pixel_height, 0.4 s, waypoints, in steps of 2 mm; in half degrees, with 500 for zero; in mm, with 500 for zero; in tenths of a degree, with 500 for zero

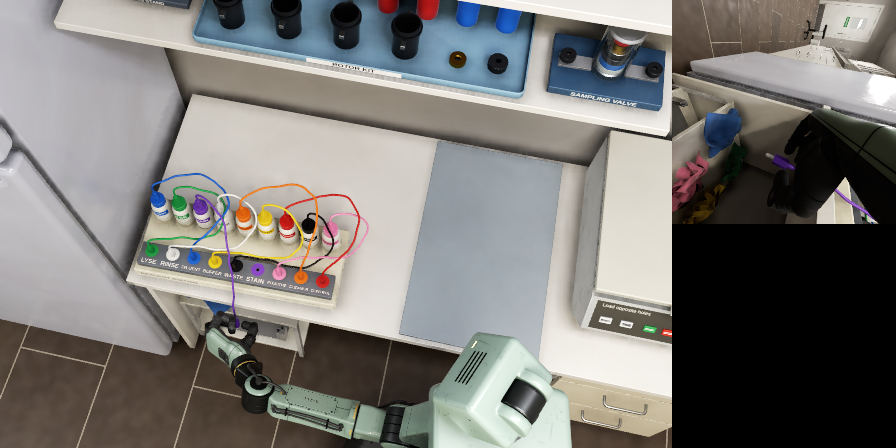R -284 1866 574, 20 46 87, -98 3 21, 17, tips 22 31 128, 23 82 130, 8 52 90, -13 49 80. Base. Camera 2530, -2 91 41, 100 2 0

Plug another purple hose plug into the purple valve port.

R236317332500500500495t500505500i500495500m500501500r500501500 B500500500
